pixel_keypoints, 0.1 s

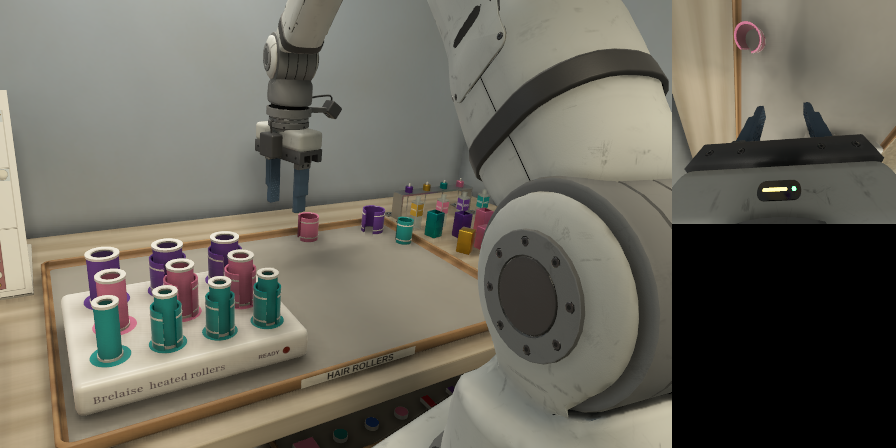R -83 -40 840, -7 93 35, 71 29 -64, 55. Camera 376, 7 -93 -35

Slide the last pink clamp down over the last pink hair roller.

R465360560452451562472471554
